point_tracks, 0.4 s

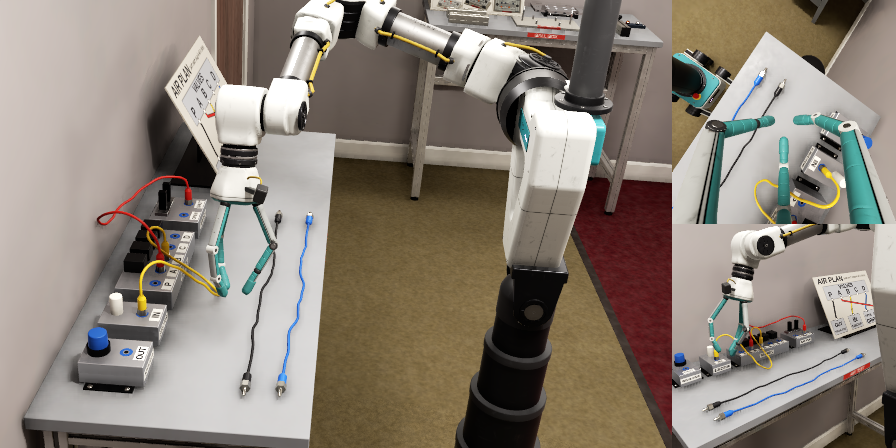R -172 104 1366, -8 98 19, -100 -6 -6, 32, tips 0 -23 199, 20 11 199, -20 11 200. Base. Camera 894, 7 -88 -47
0: (234.8, 214.7, 1.343)
1: (246.9, 286.8, 1.367)
2: (215.0, 284.9, 1.364)
3: (0.000, -0.023, 0.199)
4: (0.020, 0.011, 0.199)
5: (-0.020, 0.011, 0.200)
base: (0.000, 0.000, 0.000)

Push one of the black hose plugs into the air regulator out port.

0: (241.6, 280.8, 1.336)
1: (251.1, 354.3, 1.351)
2: (219.9, 350.1, 1.356)
